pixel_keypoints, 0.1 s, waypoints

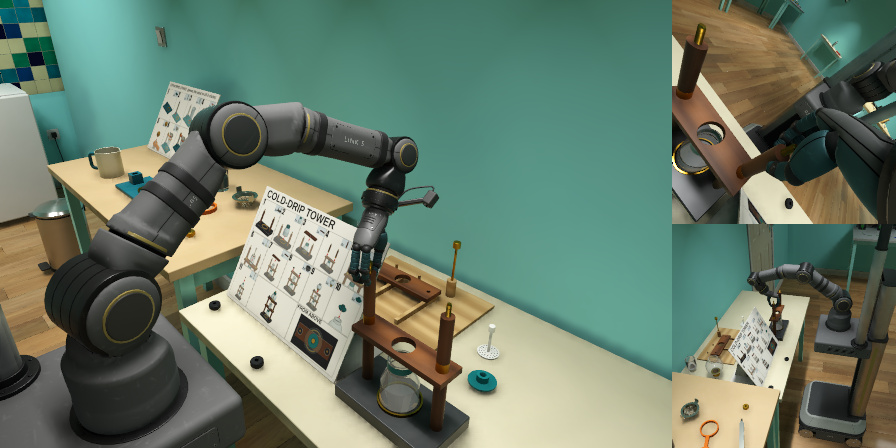R 59 90 837, 3 91 41, -58 35 -73, 15, tips 12 25 104, 17 53 105, 4 52 105. Base. Camera 708, -1 -90 -44

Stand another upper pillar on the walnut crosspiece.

R533481499536571494530579506t500501500i500500500 B500500500
